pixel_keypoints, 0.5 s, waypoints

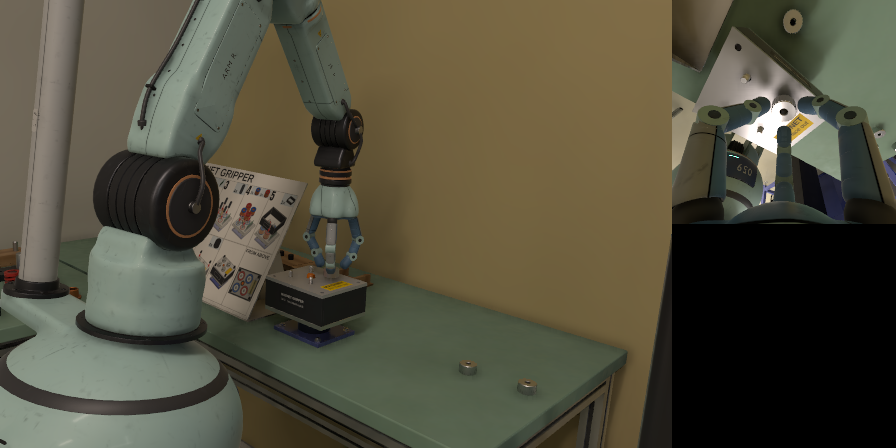R -8 72 1226, -4 97 22, 83 16 -54, 34, tips 0 -25 146, 22 13 147, -22 13 147. Base. Camera 472, 5 -98 -22

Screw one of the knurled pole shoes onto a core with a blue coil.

R498469501481564477509559525t500500500i500500500m500500500 B500500500
